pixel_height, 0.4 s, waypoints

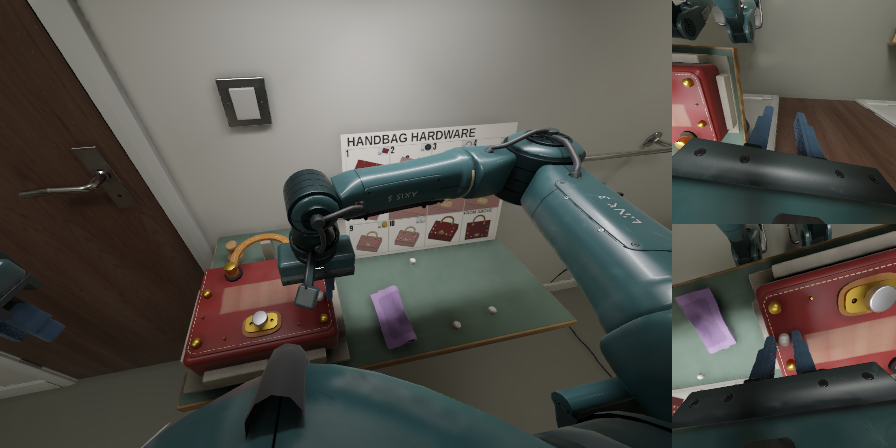R -30 382 226, 0 100 0, -98 0 -18, 23. L -393 309 129, -1 100 0, -100 -1 -1, 30. Base. Head -10 43. Camera 482, 0 68 73, 100 0 0

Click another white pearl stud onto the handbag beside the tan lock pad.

R347275102500500500500 L033330172500501500500 B500500500
